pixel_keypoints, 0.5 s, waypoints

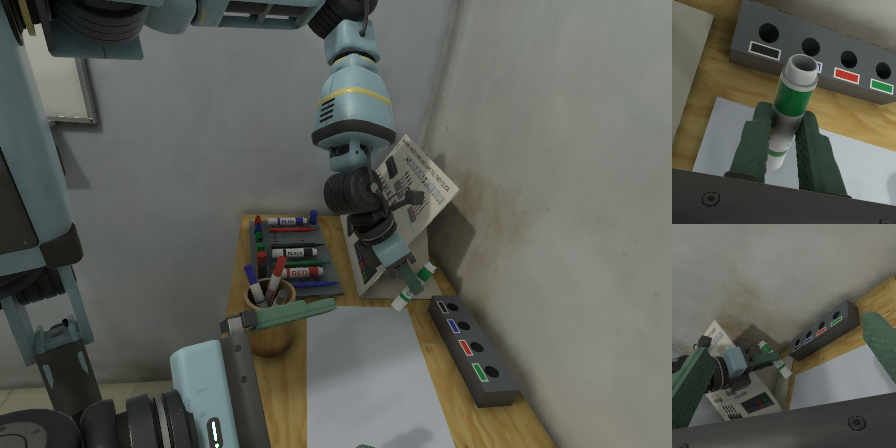R 2 130 299, 83 -9 55, 27 93 -26, 110. L 138 105 636, 53 75 39, 16 37 -92, 19. Base. Camera 503, 11 -87 -49

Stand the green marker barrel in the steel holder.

R350818500 L595604411662668355659654331 B500500500
